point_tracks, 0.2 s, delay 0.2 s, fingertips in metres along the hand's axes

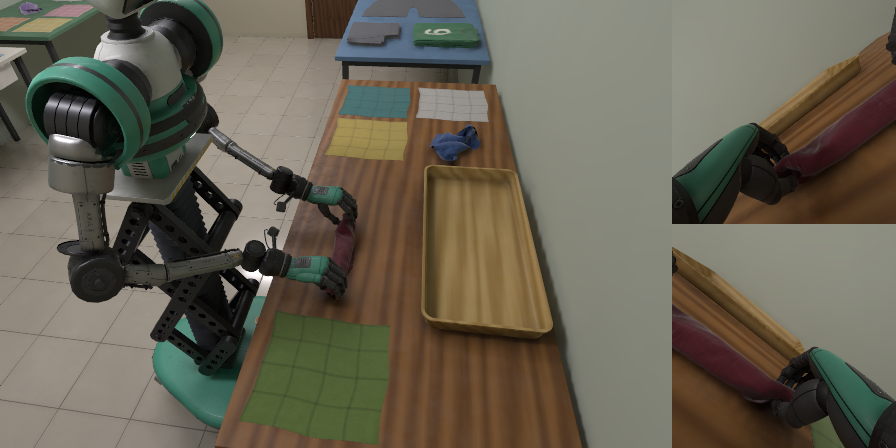R -3 155 1143, 54 65 53, 84 -37 -41, 21, tips 15 29 125, 21 64 125, 4 64 125, -13 65 122, -28 66 110. L 29 -7 1324, 53 70 48, -82 28 50, 21, tips 15 -28 124, 21 -64 126, 4 -64 125, -13 -65 122, -28 -66 109. Base. Camera 1680, -3 -75 -66
0: (306.7, 255.3, 1.080)
1: (327.3, 287.1, 1.151)
2: (340.7, 282.1, 1.135)
3 thumb: (0.015, 0.029, 0.125)
4 index: (0.021, 0.064, 0.125)
5 middle: (0.004, 0.064, 0.125)
6 ring: (-0.013, 0.065, 0.122)
7 little: (-0.028, 0.066, 0.110)
10: (322.9, 190.4, 1.266)
11: (339.2, 222.6, 1.334)
12: (350.9, 218.7, 1.313)
13 thumb: (0.015, -0.028, 0.124)
14 index: (0.021, -0.064, 0.126)
15 middle: (0.004, -0.064, 0.125)
16 ring: (-0.013, -0.065, 0.122)
17 little: (-0.028, -0.066, 0.109)
base: (0.000, 0.000, 0.000)

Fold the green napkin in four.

0: (311.3, 253.0, 1.074)
1: (325.6, 286.2, 1.151)
2: (343.1, 281.4, 1.134)
3 thumb: (0.015, 0.023, 0.125)
4 index: (0.021, 0.071, 0.125)
5 middle: (0.004, 0.070, 0.125)
6 ring: (-0.013, 0.071, 0.122)
7 little: (-0.028, 0.072, 0.110)
10: (326.7, 188.9, 1.258)
11: (337.8, 222.3, 1.332)
12: (352.9, 218.7, 1.310)
13 thumb: (0.015, -0.023, 0.124)
14 index: (0.021, -0.071, 0.126)
15 middle: (0.004, -0.070, 0.125)
16 ring: (-0.013, -0.072, 0.122)
17 little: (-0.028, -0.073, 0.109)
